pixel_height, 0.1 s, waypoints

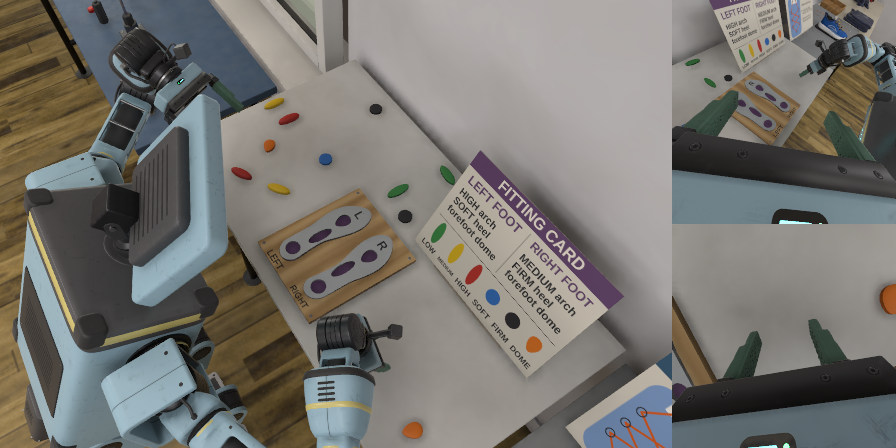R 62 1169 391, 38 91 13, 32 0 -95, 61. L -260 849 767, 73 49 -48, -51 -6 -86, 110. Base. Camera 1237, -2 85 52, 100 3 0

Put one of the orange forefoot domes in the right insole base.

R398393067505510481500 L219122388500500500500 B500500500
